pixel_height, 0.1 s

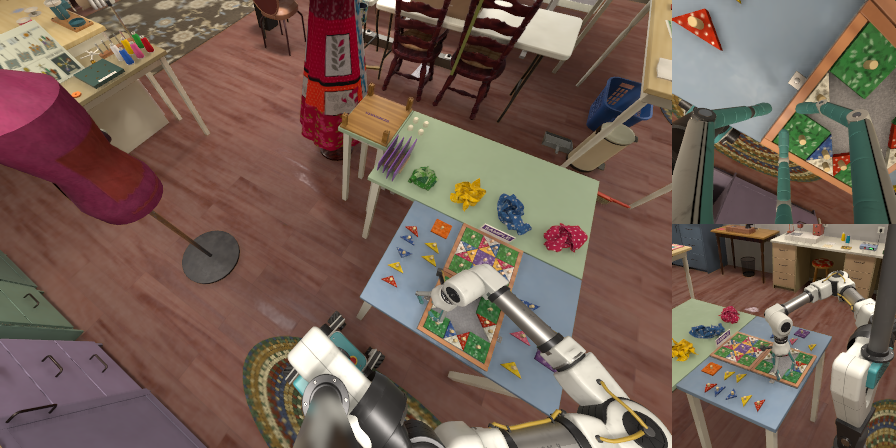R 341 974 148, 0 100 0, 89 0 -45, 38, tips 0 -26 199, 21 12 199, -22 12 200. Base. Camera 1036, -1 89 46, 100 1 0

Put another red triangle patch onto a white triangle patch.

R413292063501499500501t500501500i500500500m500500500 B500500500
